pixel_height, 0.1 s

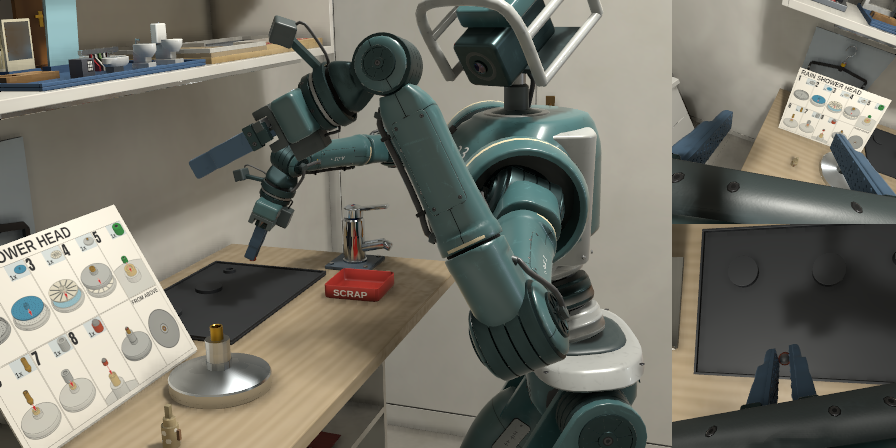R -188 483 1664, -42 91 7, 17 0 99, 13. L -130 160 945, -87 44 23, 25 -3 97, 110. Base. Camera 606, -1 25 97, 100 4 0

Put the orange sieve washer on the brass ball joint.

R248256129500486500497 L223152446 B500500500
